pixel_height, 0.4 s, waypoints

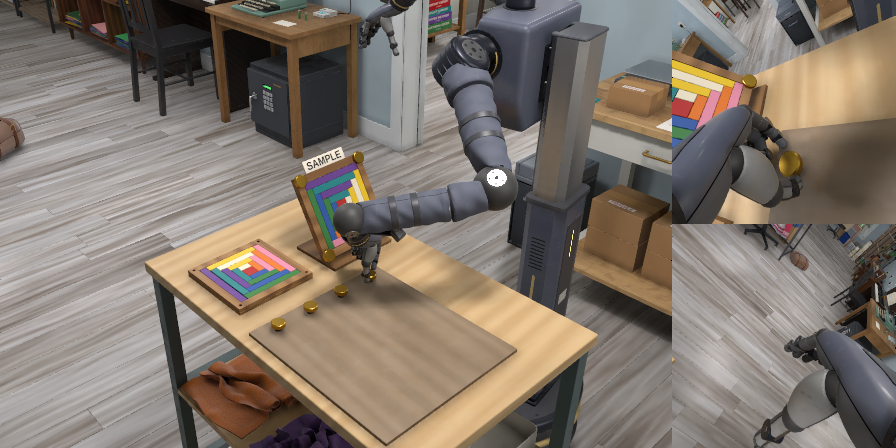R 108 601 1992, 0 100 0, -76 0 65, 96, tips 15 -12 123, 21 106 124, 4 106 125, -13 107 122, -28 104 102. L 63 957 1412, 0 100 1, -33 1 -94, 24, tips 15 -20 124, 15 -74 125, 7 -43 74, -10 -40 66, -22 -39 59. Base. Camera 992, -1 51 86, 100 2 0

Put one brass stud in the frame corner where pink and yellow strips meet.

R378047391 L370271031500500500494t500497500i500505500m500500500r500500500l501500499 B500500500
